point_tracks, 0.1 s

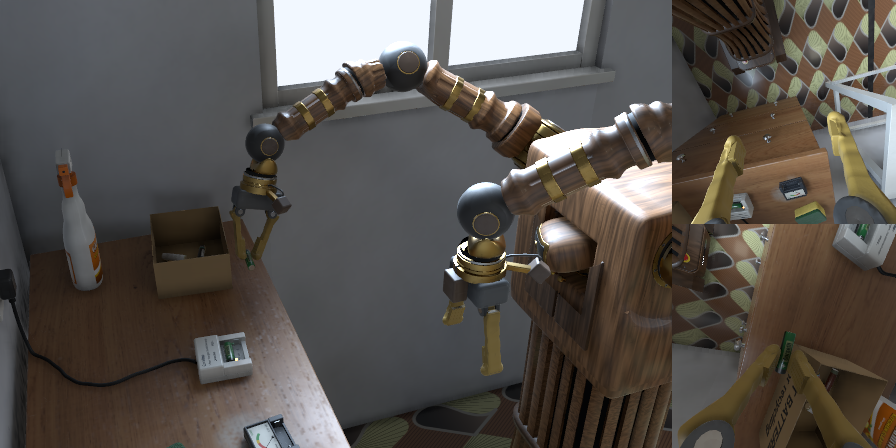R -165 52 1401, -17 96 23, -91 -6 -42, 12. L 192 164 1039, 1 86 50, 33 47 -82, 100. Camera 824, 0 -86 -51
0: (257.1, 189.4, 1.374)
1: (256.0, 250.8, 1.408)
2: (240.1, 250.1, 1.395)
10: (478.4, 268.5, 0.978)
11: (492.1, 366.2, 0.990)
12: (451.3, 314.8, 1.088)

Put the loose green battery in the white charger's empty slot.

0: (262.3, 206.9, 1.295)
1: (253.0, 269.2, 1.334)
2: (242.6, 268.5, 1.325)
10: (478.7, 268.7, 0.978)
11: (492.1, 366.5, 0.990)
12: (451.4, 315.0, 1.088)
